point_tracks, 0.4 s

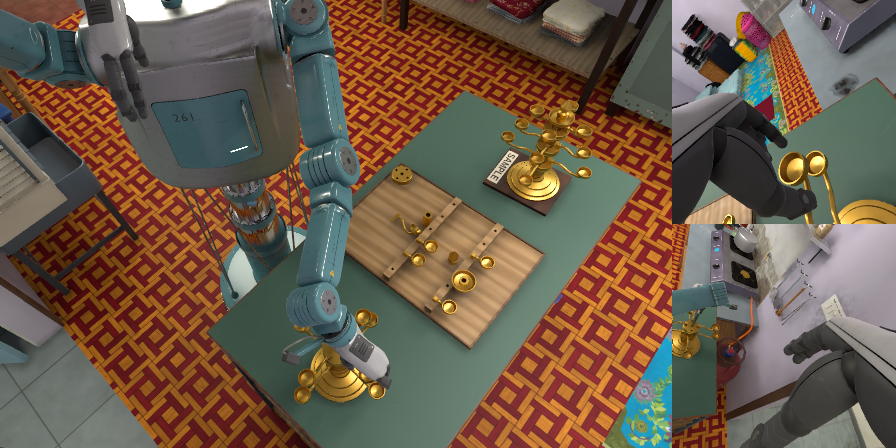R -299 -213 738, 6 54 84, 15 83 -54, 96, tips 15 -12 123, 21 106 124, 4 106 125. L 60 287 922, 7 52 85, -87 -39 31, 37, tips 15 -11 124, 15 -82 126, 6 -43 73. Base. Camera 1939, -7 -54 -84
0: (103.2, 12.8, 0.637)
1: (142.4, 59.6, 0.769)
2: (137.2, 110.4, 0.706)
3: (0.015, -0.012, 0.123)
4: (0.021, 0.106, 0.124)
5: (0.004, 0.106, 0.125)
10: (365.2, 355.1, 0.820)
11: (353.1, 366.2, 0.930)
12: (379.5, 380.5, 0.913)
13: (0.015, -0.011, 0.124)
14: (0.015, -0.082, 0.126)
15: (0.006, -0.043, 0.073)
base: (0.000, 0.000, 0.000)

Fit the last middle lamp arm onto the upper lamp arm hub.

0: (103.1, 12.9, 0.637)
1: (142.3, 59.6, 0.769)
2: (137.1, 110.4, 0.706)
10: (366.9, 343.4, 0.813)
11: (354.5, 355.9, 0.924)
12: (381.1, 370.2, 0.906)
14: (0.015, -0.083, 0.126)
15: (0.006, -0.043, 0.074)
